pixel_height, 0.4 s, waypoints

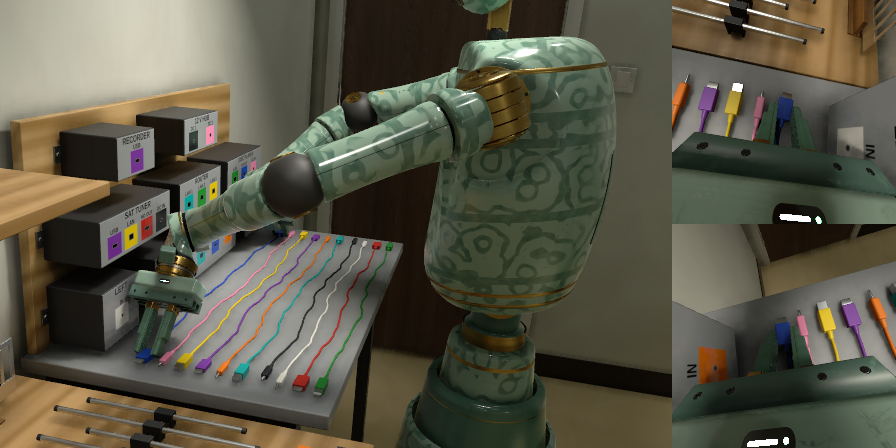R -109 516 1615, 17 73 66, 97 0 -25, 19. L -267 516 953, -17 74 -65, -97 0 25, 19. Base. Camera 531, 2 29 96, 100 -7 0

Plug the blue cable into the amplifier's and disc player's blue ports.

R299221049499487500481 L182332049500511499481 B500500500
